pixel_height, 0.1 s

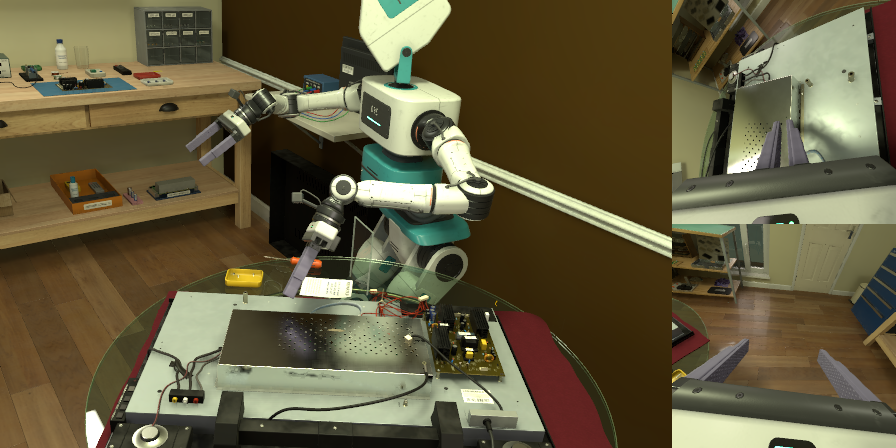R -379 622 1802, -72 57 -39, -47 0 88, 128. L -56 724 1202, -41 78 -48, -17 45 88, 11. Base. Camera 888, 3 42 91, 100 -6 0

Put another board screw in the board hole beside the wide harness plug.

R196153267500500500500 L274281164505503504500 B500500500
